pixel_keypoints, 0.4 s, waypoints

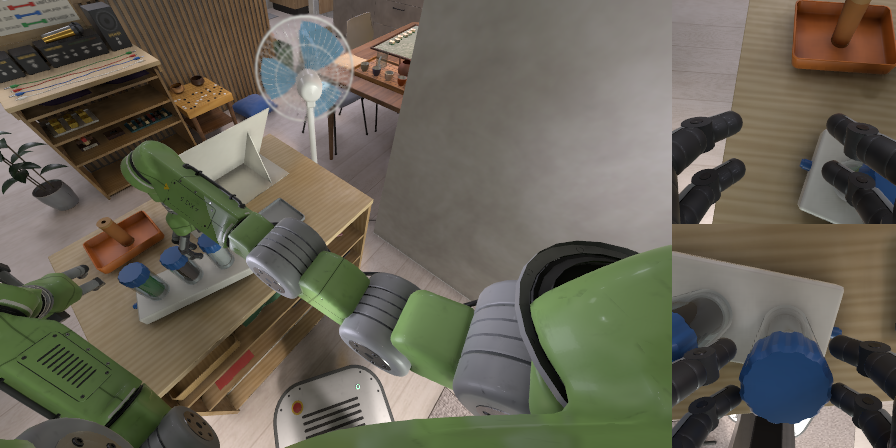R -331 47 661, 0 59 81, 73 -55 40, 60, tips 19 -39 146, 18 38 146, -18 39 146, -18 -38 146. L -566 148 534, -48 13 87, 64 -63 45, 55, tips 18 35 147, 18 -36 146, -18 -35 147, -18 36 147. Base. Camera 713, 0 -59 -81

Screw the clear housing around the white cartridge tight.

R353482500361538500386512499t500502500i500498500m500498500r500503500 L204614500255581502213625497t500500500i500500500m500500500r500500500 B500500500
